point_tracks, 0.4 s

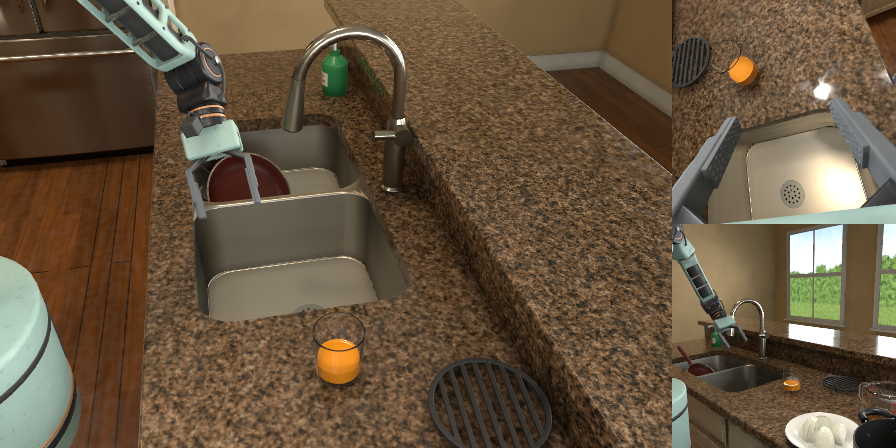R -174 -32 975, 26 96 -10, -96 26 -1, 80. Camera 764, 1 -80 -60
0: (209.5, 133.0, 0.988)
1: (257.3, 194.8, 0.976)
2: (197.6, 211.1, 0.974)

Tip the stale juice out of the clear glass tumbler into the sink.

0: (232.9, 185.2, 0.992)
1: (291.1, 235.9, 0.970)
2: (233.0, 260.0, 0.943)
